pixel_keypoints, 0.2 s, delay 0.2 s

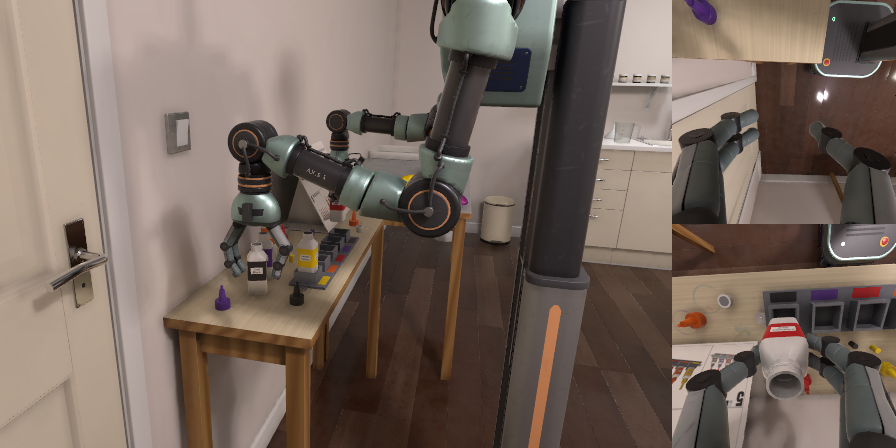R 7 -92 1566, -2 96 29, -25 27 -93, 40, tips 0 -28 145, 12 28 146, -12 28 146. L -146 83 904, -2 96 28, 97 9 -24, 56, tips 0 37 145, 12 -36 147, -12 -36 147. Base. Camera 513, 2 -96 -28

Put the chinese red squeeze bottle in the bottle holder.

R502400499502453494499458503t500530487i500475492m500475492 L418473498441570498400563499t500501500i500500500m500500500 B496602498
